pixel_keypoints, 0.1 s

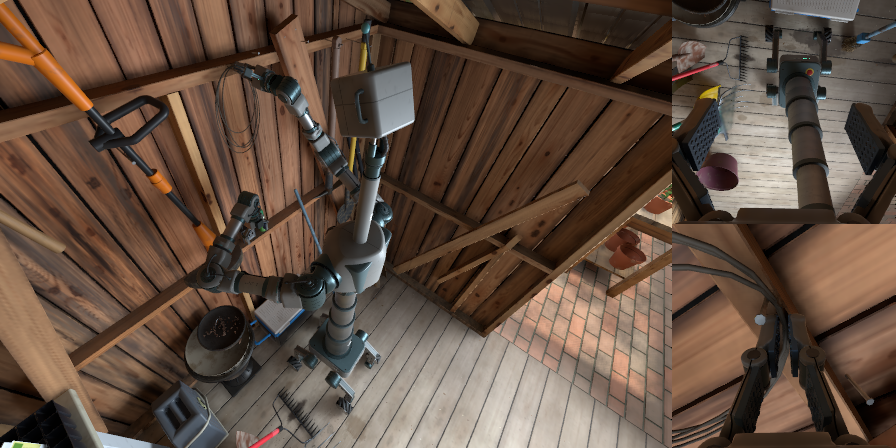R -342 -553 983, -84 -49 24, 38 -84 -39, 7. L -358 54 1260, -6 67 74, 58 -58 57, 96. Base. Camera 2241, 6 -67 -74

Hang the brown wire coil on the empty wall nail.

R429286501402271500403264504 L416489500430505500411528500 B500500500
